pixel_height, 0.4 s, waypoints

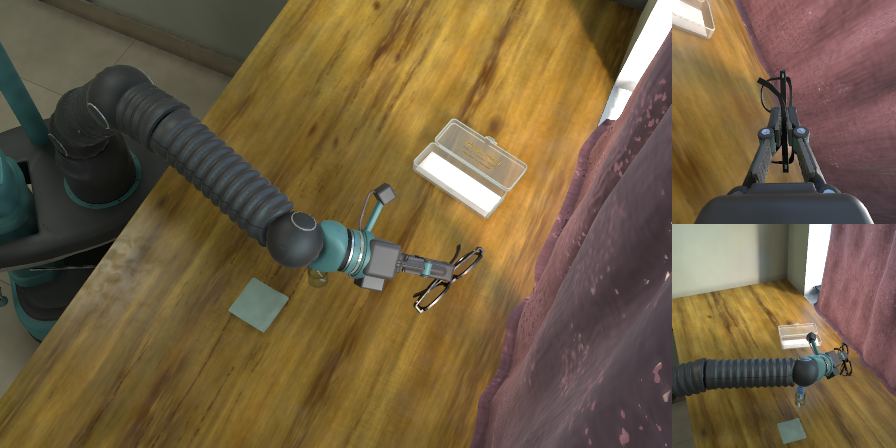R 167 997 481, 93 38 -2, 30 -76 -57, 6. Camera 1098, 1 87 49, 100 -1 0

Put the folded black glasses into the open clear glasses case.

R459223111532540509499
